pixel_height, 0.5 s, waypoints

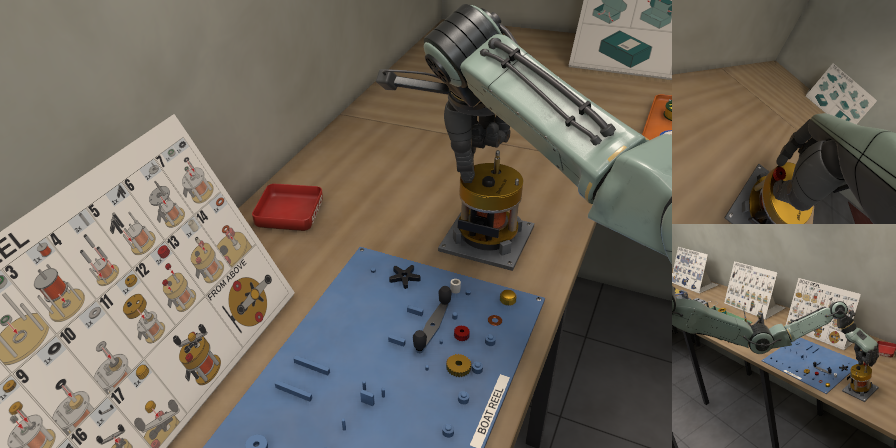R 155 510 817, 0 100 1, 42 -1 91, 10, tips 14 35 148, 26 77 150, 8 53 84, -13 50 76. Base. Camera 635, -5 60 80, 100 8 0

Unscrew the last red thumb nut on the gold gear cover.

R467162124500500500490t506508498i496491498m500500500r500500499 B500500500
